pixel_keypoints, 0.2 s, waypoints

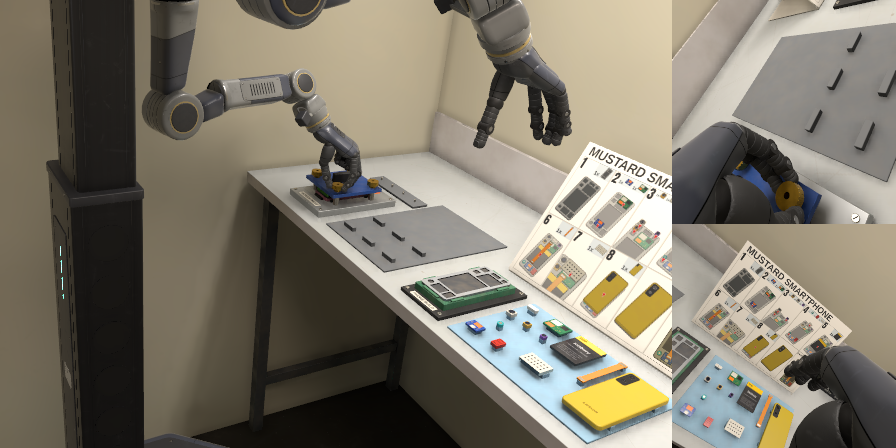R 247 -123 1035, -10 90 42, 85 -14 51, 96, tips 15 -12 123, 21 106 124, 4 106 125, -13 107 122, -28 104 102. L 3 -90 1664, -11 90 42, -99 -12 0, 17, tips 15 -31 124, 23 -63 125, 6 -63 125, -10 -43 56, -22 -42 51. Base. Camera 679, 10 -90 -42

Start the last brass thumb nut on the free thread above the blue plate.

R692241500t500500500 L507365502495438504505442499t500478492i498511497m499510496r500501500l500500500 B500500500
